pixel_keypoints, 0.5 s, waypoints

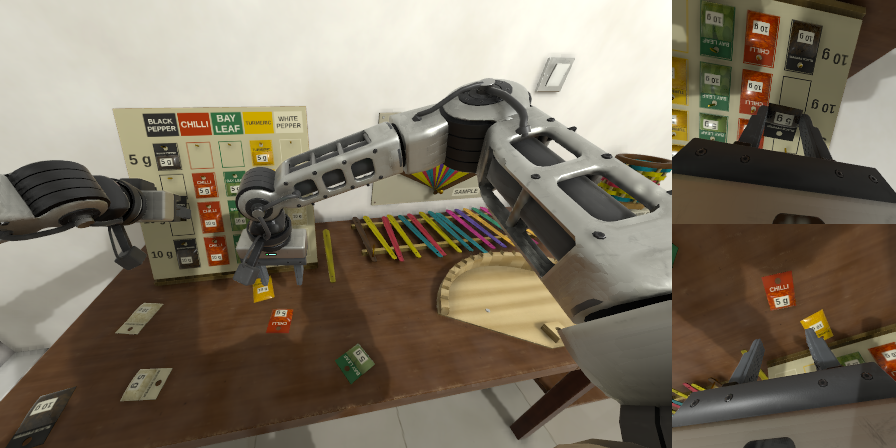R -110 111 459, -2 73 68, -100 0 -4, 58. L -341 -21 465, -13 6 99, -99 2 -13, 45. Base. Camera 420, 0 -85 -53

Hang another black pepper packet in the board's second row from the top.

R432544531461613483423613491 L283460526313454515342451513 B500500500
